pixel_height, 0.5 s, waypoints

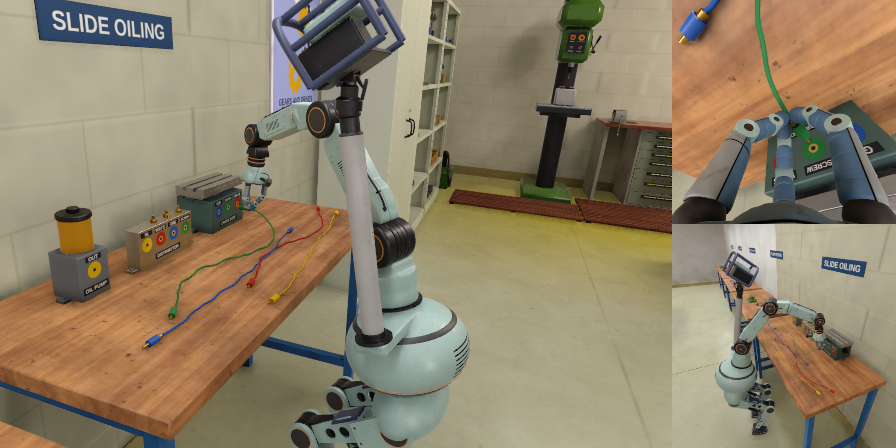R -268 488 1603, -10 99 3, -98 -10 -15, 1, tips 0 -2 147, 12 9 145, -7 5 148. Base. Camera 575, 2 32 95, 100 -5 0

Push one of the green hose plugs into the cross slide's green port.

R250207083500500500517t500521486i480487486m527484479 B500500500
